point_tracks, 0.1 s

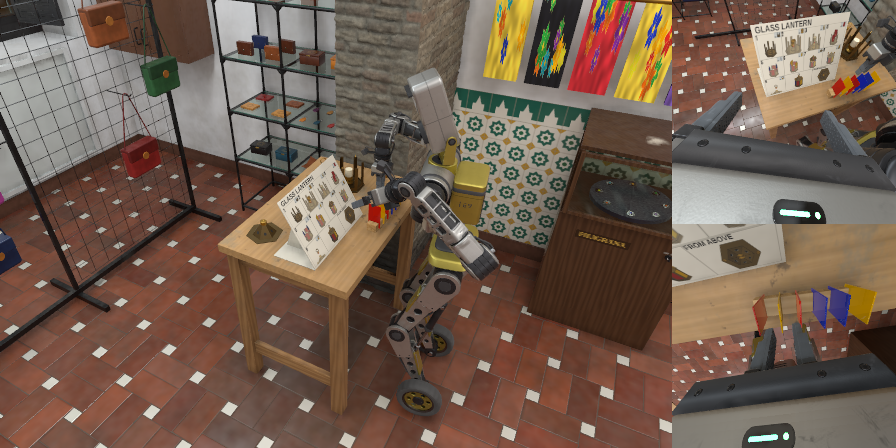R 183 -156 1963, 0 81 59, 43 -54 73, 24. L 108 -74 1478, -47 15 87, 83 -27 50, 110. Base. Camera 1223, -1 -81 -59
0: (381.0, 159.5, 1.891)
1: (377.5, 187.8, 1.947)
2: (381.4, 182.6, 1.979)
10: (392.1, 191.1, 1.374)
11: (385.9, 194.3, 1.511)
12: (353.0, 204.4, 1.446)
base: (0.000, 0.000, 0.000)

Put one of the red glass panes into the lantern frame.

0: (381.0, 159.5, 1.891)
1: (377.5, 187.8, 1.946)
2: (381.4, 182.7, 1.978)
10: (392.3, 191.2, 1.374)
11: (386.0, 194.3, 1.511)
12: (353.0, 204.4, 1.446)
base: (0.000, 0.000, -0.073)
